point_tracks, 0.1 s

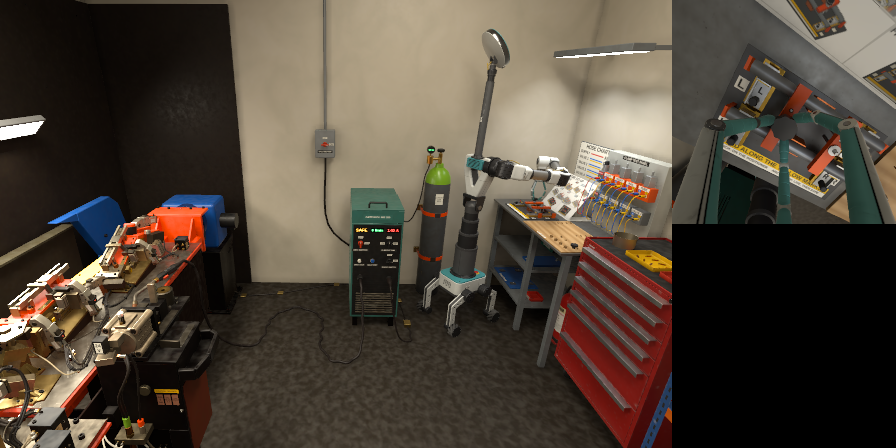R 1545 -197 2967, 0 93 37, 2 37 -93, 32, tips 0 -21 198, 21 10 199, -20 12 199. Base. Camera 1830, 0 -93 -36
0: (537.2, 182.6, 2.922)
1: (532.4, 196.6, 2.991)
2: (535.7, 198.6, 2.943)
3: (0.000, -0.021, 0.198)
4: (0.021, 0.010, 0.199)
5: (-0.020, 0.012, 0.199)
base: (0.000, 0.000, 0.000)

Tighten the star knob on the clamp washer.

0: (537.1, 182.6, 2.920)
1: (534.5, 197.0, 2.978)
2: (533.5, 198.2, 2.950)
3: (0.000, 0.008, 0.187)
4: (-0.019, -0.007, 0.182)
5: (0.012, -0.010, 0.183)
